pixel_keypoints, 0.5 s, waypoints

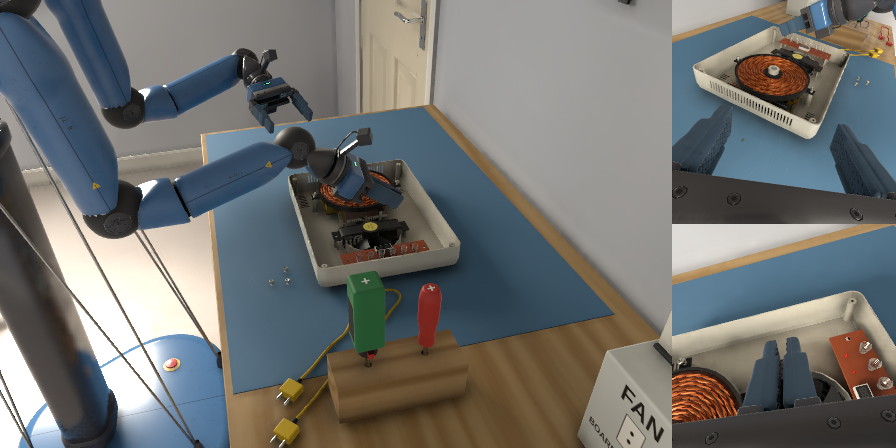R 112 -51 1094, 83 38 40, 14 56 -82, 8. L -109 -244 1321, 55 71 -44, -82 35 -45, 94. Base. Camera 690, -3 -82 -57

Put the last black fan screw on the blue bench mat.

R406445464463481461464490466 L428297500 B500500500
